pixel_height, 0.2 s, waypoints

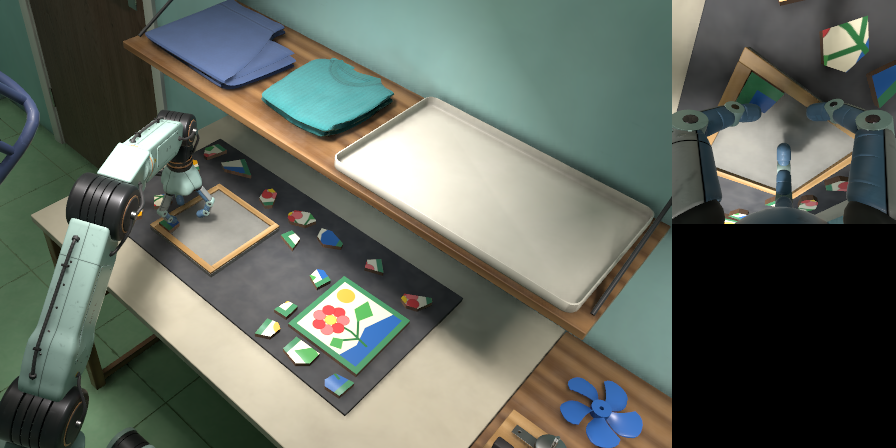R -286 1134 1206, 0 100 0, 59 0 81, 57, tips 0 -36 137, 31 18 138, -32 18 138. Base. Camera 1178, 5 69 72, 100 -7 0

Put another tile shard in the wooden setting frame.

R212201044500480500501t500500500i501500500m500500500 B500501499
